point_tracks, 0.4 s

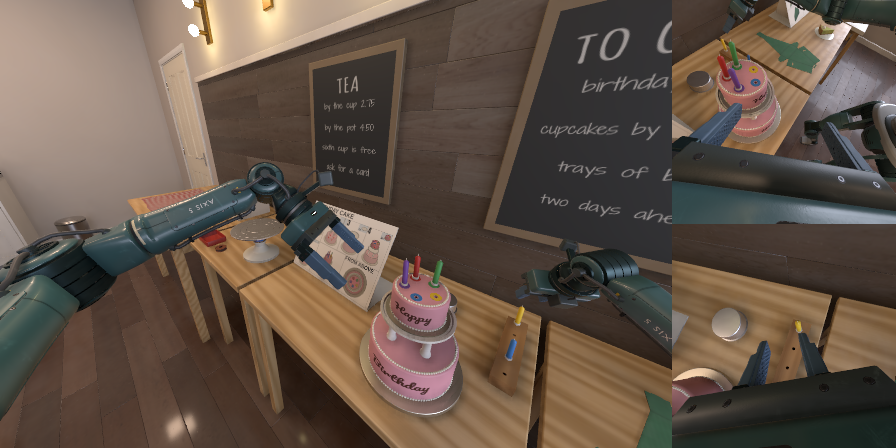R 500 182 572, 15 50 85, 97 9 -22, 40. L 23 69 415, 73 69 1, -34 38 -86, 110. Base. Camera 575, 0 -92 -40
0: (564.7, 281.2, 0.470)
1: (517.2, 292.5, 0.579)
2: (544.6, 296.2, 0.566)
10: (300.4, 215.8, 0.413)
11: (335.5, 281.6, 0.359)
12: (356.6, 244.2, 0.471)
base: (0.000, 0.000, 0.000)

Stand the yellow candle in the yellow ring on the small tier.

0: (566.2, 296.7, 0.496)
1: (521.8, 304.6, 0.605)
2: (548.6, 309.1, 0.590)
